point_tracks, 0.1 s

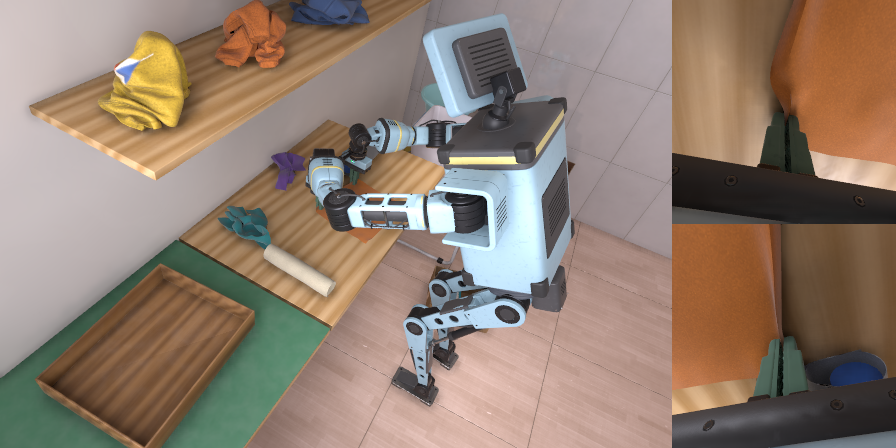R 69 -169 1817, -8 72 69, -79 -47 40, 2. L -58 -68 1695, -8 73 68, 79 46 -40, 2. Base. Camera 1149, 10 -71 -69
0: (356.1, 155.0, 1.734)
1: (354.9, 181.3, 1.812)
2: (350.3, 178.9, 1.821)
10: (321.1, 178.5, 1.614)
11: (321.5, 205.9, 1.690)
12: (316.9, 203.2, 1.699)
base: (0.000, 0.000, 0.000)

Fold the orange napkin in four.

0: (356.3, 154.5, 1.732)
1: (355.2, 180.9, 1.809)
2: (350.5, 178.4, 1.818)
10: (321.7, 178.6, 1.612)
11: (321.9, 206.0, 1.689)
12: (317.2, 203.4, 1.698)
